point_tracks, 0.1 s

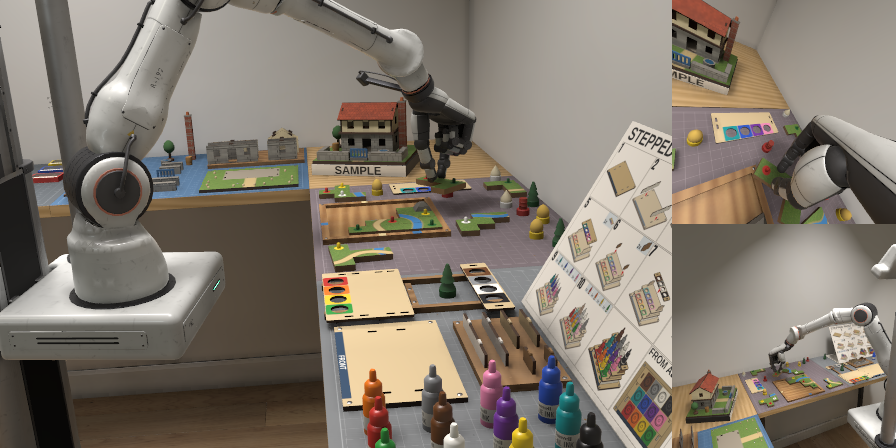R 214 -113 1583, 5 95 30, 73 -24 64, 1, tips 21 51 177, 23 83 178, 9 63 92, -14 60 82, -31 59 74. Base. Camera 464, -5 -95 -30
0: (435.3, 113.6, 1.547)
1: (432.8, 170.9, 1.576)
2: (439.1, 169.0, 1.589)
3: (0.021, 0.051, 0.177)
4: (0.023, 0.083, 0.178)
5: (0.009, 0.063, 0.092)
6: (-0.014, 0.060, 0.082)
7: (-0.031, 0.059, 0.074)
base: (0.000, 0.000, 0.000)

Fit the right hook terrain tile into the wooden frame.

0: (426.5, 114.2, 1.547)
1: (424.2, 171.4, 1.577)
2: (428.7, 169.3, 1.592)
3: (0.022, 0.058, 0.175)
4: (0.023, 0.075, 0.176)
6: (-0.014, 0.061, 0.081)
7: (-0.030, 0.058, 0.075)
